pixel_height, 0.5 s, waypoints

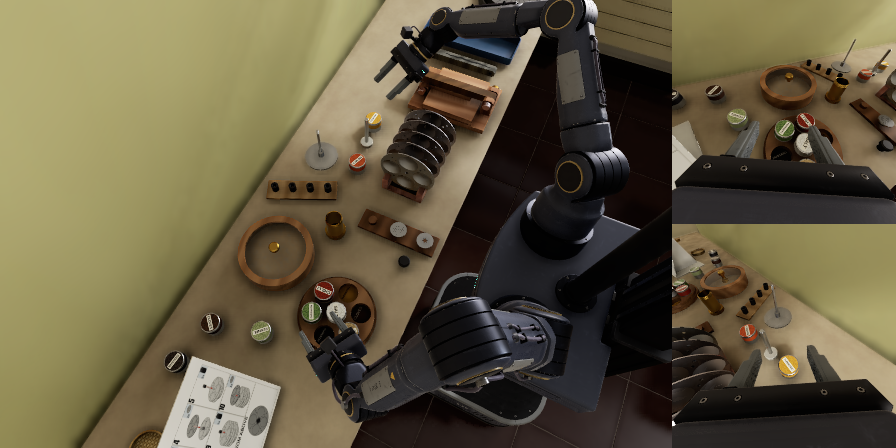R 79 972 900, -72 61 -35, -43 1 90, 65. L -99 976 215, -45 55 71, 84 0 54, 70. Base. Camera 1138, -6 90 43, 100 6 0

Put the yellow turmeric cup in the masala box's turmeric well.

R382106073501499500500 L318326161 B500500500
